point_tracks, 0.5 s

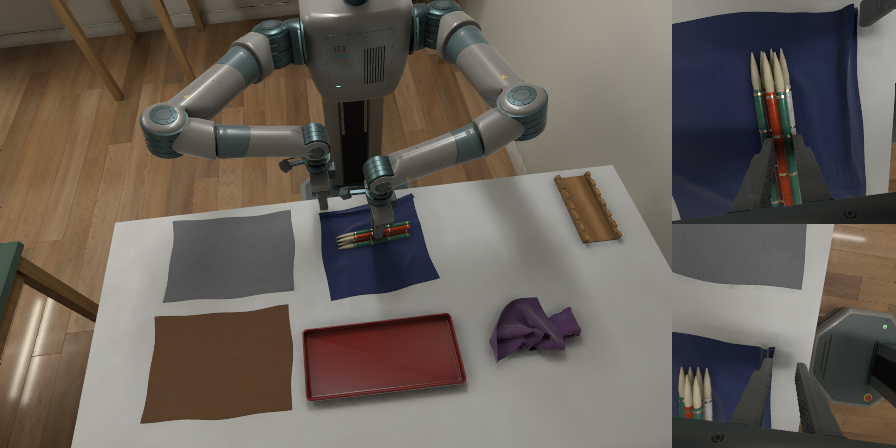R -37 -69 1242, 6 51 86, -9 -86 51, 30. L 117 17 1198, 5 51 86, -20 -84 51, 23. Base. Camera 1934, -6 -51 -86
0: (318.6, 175.2, 1.139)
1: (323.0, 206.8, 1.230)
2: (321.7, 192.9, 1.255)
10: (377.3, 206.0, 1.095)
11: (374.1, 222.5, 1.209)
12: (377.8, 235.3, 1.187)
base: (0.000, 0.000, 0.000)

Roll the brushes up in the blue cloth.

0: (318.7, 175.2, 1.139)
1: (323.1, 206.8, 1.229)
2: (321.8, 192.9, 1.255)
10: (377.4, 207.2, 1.098)
11: (374.4, 224.1, 1.211)
12: (377.8, 235.7, 1.192)
